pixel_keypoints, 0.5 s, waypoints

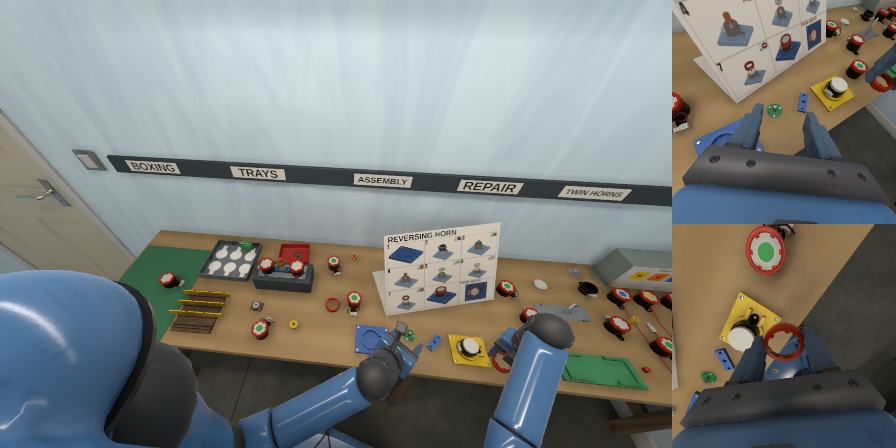R 472 385 688, 5 69 72, 61 55 -57, 52. L 205 332 699, 57 2 82, 71 49 -51, 57. Base. Head 20 44. Camera 1673, 0 -72 -70

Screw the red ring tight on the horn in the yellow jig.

R686680501652690493675720500 L554698500 B500500500
